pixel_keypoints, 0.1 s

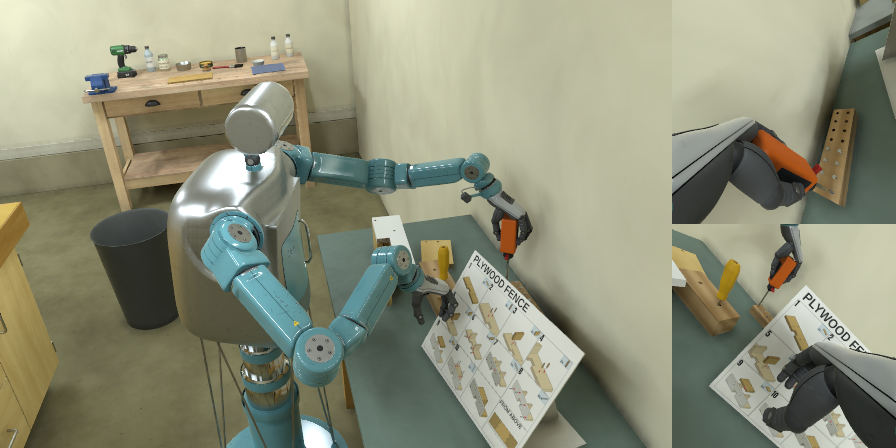R 231 222 1424, 8 88 47, 95 -22 24, 40, tips 15 19 124, 21 74 126, 4 74 125. L 484 40 1653, 9 88 47, -88 -14 44, 36, tips 15 -21 124, 22 -72 125, 4 -72 125. Base. Camera 1055, -8 -88 -47

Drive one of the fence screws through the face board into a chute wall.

R594574500582642499607631501t500500500i500501500m500500500 L673464501664519499679523503t502478494i499515496m500510497 B500500500
